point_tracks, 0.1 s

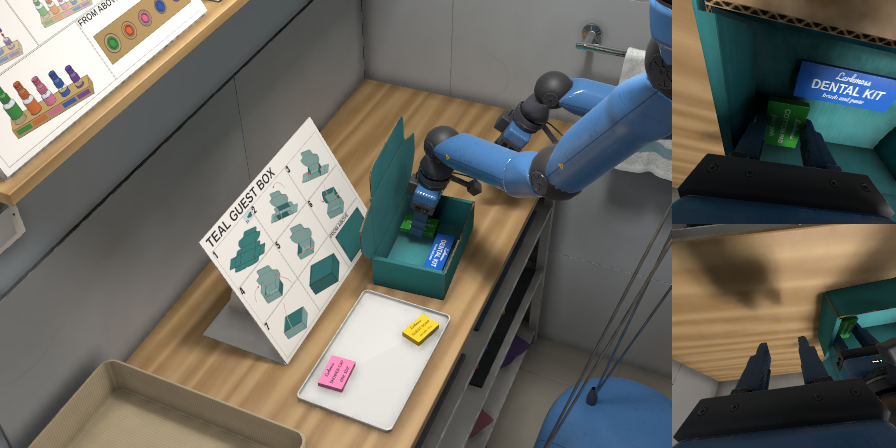R 340 -143 1924, -42 55 72, -36 63 -69, 40. L 184 -3 1924, -13 69 71, -36 63 -69, 47. Base. Camera 1309, -6 -75 -66
0: (523.1, 122.0, 1.838)
1: (494.9, 149.3, 1.945)
2: (488.3, 165.3, 1.904)
10: (431.3, 181.1, 1.839)
11: (415.1, 231.3, 1.901)
12: (424.2, 211.8, 1.947)
base: (0.000, 0.000, 0.000)

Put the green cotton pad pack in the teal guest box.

0: (523.6, 121.7, 1.837)
1: (495.3, 148.9, 1.945)
2: (488.7, 164.9, 1.903)
10: (431.7, 186.6, 1.849)
11: (416.2, 234.8, 1.914)
12: (424.0, 218.0, 1.953)
